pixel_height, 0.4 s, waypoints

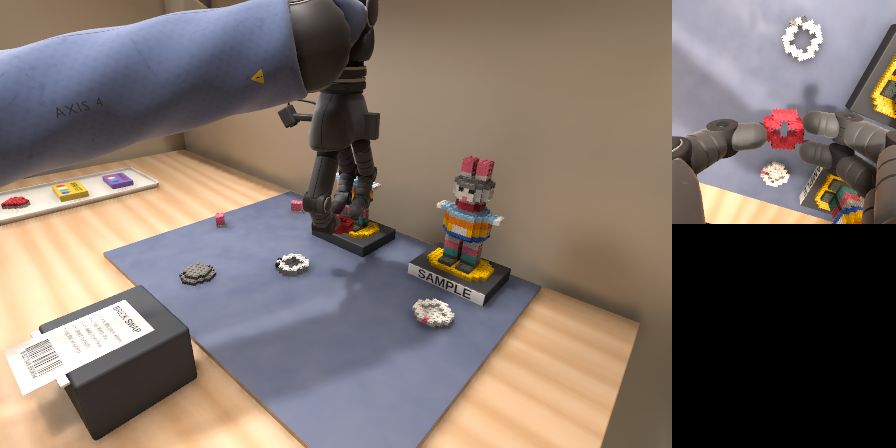R 9 233 498, 1 100 0, 40 0 91, 29, tips 0 -27 159, 15 25 160, -15 25 160. Base. Camera 356, 1 43 90, 100 -2 0

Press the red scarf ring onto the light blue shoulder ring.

R351171158502524499485t500508497i500494498m500494498 B500500500
